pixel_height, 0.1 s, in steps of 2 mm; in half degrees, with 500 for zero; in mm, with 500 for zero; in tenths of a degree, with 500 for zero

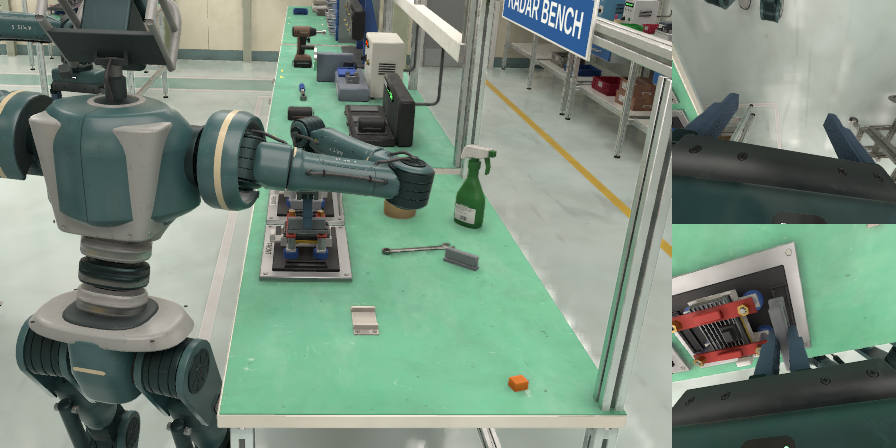R -43 637 1517, 1 100 1, 3 1 -100, 12. L -565 457 1639, 0 100 0, -97 0 22, 110. Base. Camera 1619, 1 39 92, 100 -3 0

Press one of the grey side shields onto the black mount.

R306225485500500500488 B500500500
